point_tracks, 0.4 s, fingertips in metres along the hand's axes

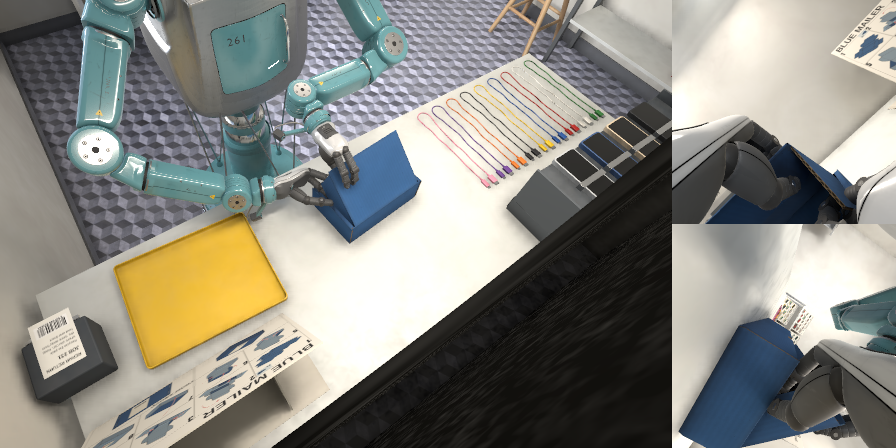R -13 -62 965, 89 46 0, 42 -82 38, 0, tips 15 37 123, 21 49 125, 5 52 122. L 24 -97 920, 37 84 41, -46 -22 86, 4, tips 15 -36 123, 21 -55 124, 4 -54 124. Base. Camera 890, 6 -49 -87
0: (285.2, 174.4, 0.965)
1: (327.8, 200.5, 0.961)
2: (331.4, 193.8, 0.969)
3 thumb: (0.015, 0.037, 0.123)
4 index: (0.021, 0.049, 0.125)
5 middle: (0.005, 0.052, 0.122)
10: (325.9, 132.1, 0.871)
11: (343.0, 180.0, 0.930)
12: (348.0, 181.4, 0.909)
13 thumb: (0.015, -0.036, 0.123)
14 index: (0.021, -0.055, 0.124)
15 middle: (0.004, -0.054, 0.124)
base: (0.000, 0.000, 0.000)

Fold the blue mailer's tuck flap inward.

0: (285.2, 174.9, 0.964)
1: (327.9, 200.8, 0.962)
2: (331.4, 194.1, 0.969)
3 thumb: (0.022, 0.057, 0.116)
4 index: (0.018, 0.022, 0.110)
5 middle: (0.005, 0.048, 0.119)
10: (325.4, 132.8, 0.870)
11: (342.1, 179.9, 0.934)
12: (347.9, 181.6, 0.911)
13 thumb: (0.016, -0.035, 0.123)
14 index: (0.021, -0.056, 0.124)
15 middle: (0.003, -0.056, 0.125)
